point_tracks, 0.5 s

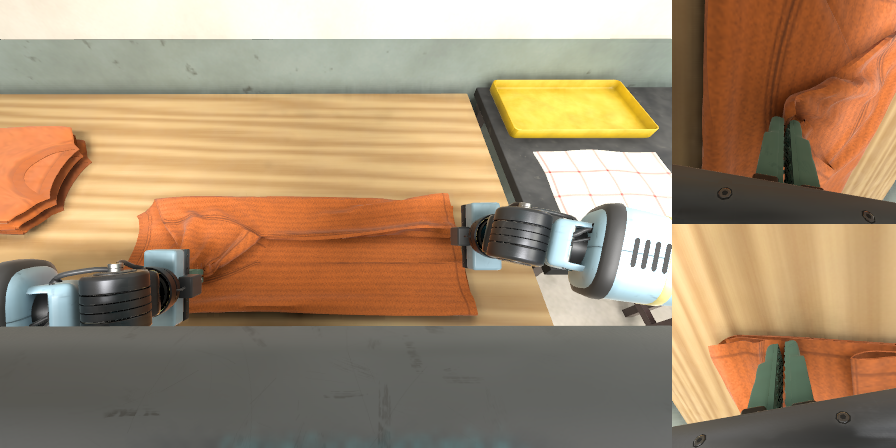R 247 24 632, 0 4 100, 1 100 -4, 5. L -260 97 576, -1 2 100, 0 -100 2, 4. Base. Head 0 57. Camera 571, 0 -54 -84
0: (486.1, 235.2, 0.512)
1: (457.0, 228.9, 0.633)
2: (457.3, 241.1, 0.632)
10: (158.0, 287.7, 0.456)
11: (194.4, 269.4, 0.576)
12: (194.2, 282.2, 0.576)
base: (0.000, 0.000, 0.000)
head: (-0.001, 0.999)

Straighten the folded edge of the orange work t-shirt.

0: (486.4, 235.0, 0.512)
1: (457.1, 225.0, 0.632)
2: (457.6, 244.6, 0.631)
10: (157.7, 287.6, 0.455)
11: (194.2, 264.6, 0.576)
12: (194.0, 286.5, 0.575)
